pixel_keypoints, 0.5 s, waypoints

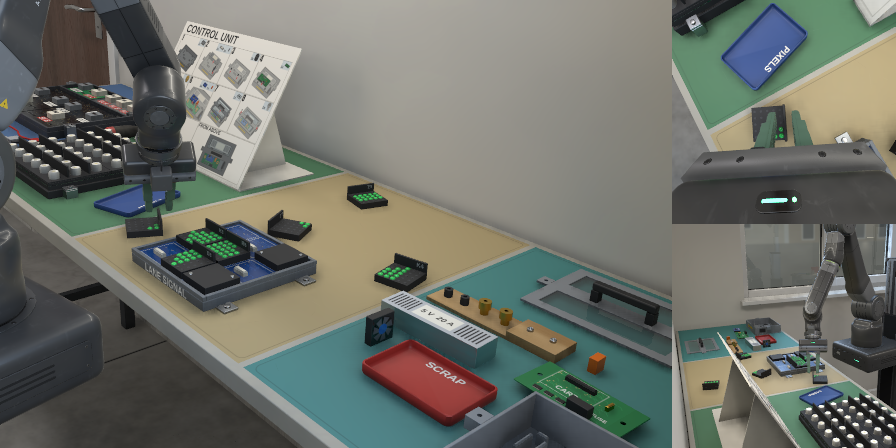R -298 -36 1266, -18 64 75, 95 -7 29, 22. Base. Camera 1327, 5 -92 -38

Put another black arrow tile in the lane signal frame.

R325408506319482508330482503 B500500500
